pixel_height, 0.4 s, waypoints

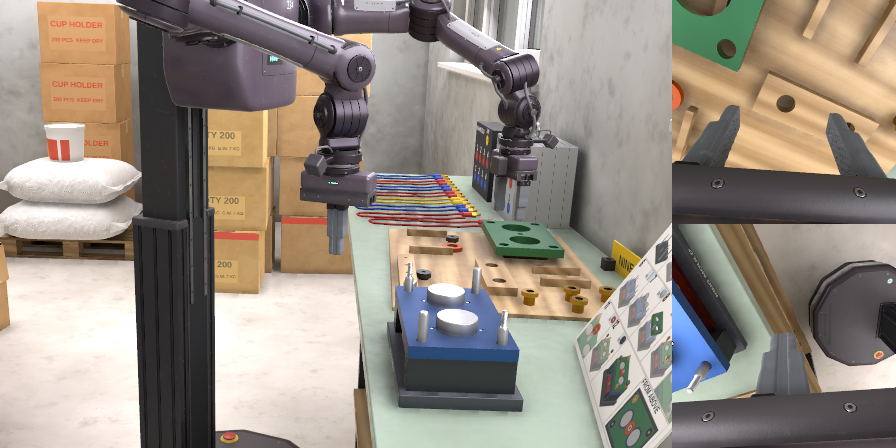R 12 325 1093, 0 100 0, -94 0 33, 0. L 378 345 1471, 0 100 1, 29 1 -96, 72. Base. Camera 491, 1 26 97, 100 -3 0

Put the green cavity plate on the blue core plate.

R336244167500500500501 L519217092500534500490 B500500500
